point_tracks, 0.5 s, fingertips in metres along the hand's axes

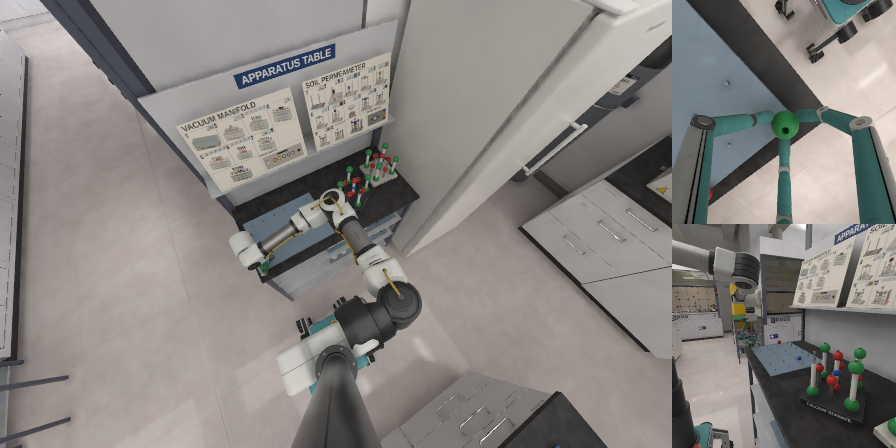R -343 203 1084, 0 44 90, -65 68 -34, 29, tips 0 -19 199, 18 11 199, -19 12 199. Base. Camera 1106, 0 -44 -90
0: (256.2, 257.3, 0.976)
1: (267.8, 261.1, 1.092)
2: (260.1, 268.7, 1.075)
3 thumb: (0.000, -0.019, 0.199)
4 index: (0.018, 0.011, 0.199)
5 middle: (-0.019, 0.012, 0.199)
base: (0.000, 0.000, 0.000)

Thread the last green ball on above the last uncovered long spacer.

0: (271.6, 240.9, 0.955)
1: (280.7, 247.6, 1.068)
2: (275.3, 252.9, 1.057)
3 thumb: (0.000, -0.012, 0.197)
4 index: (0.009, 0.005, 0.195)
5 middle: (-0.009, 0.005, 0.196)
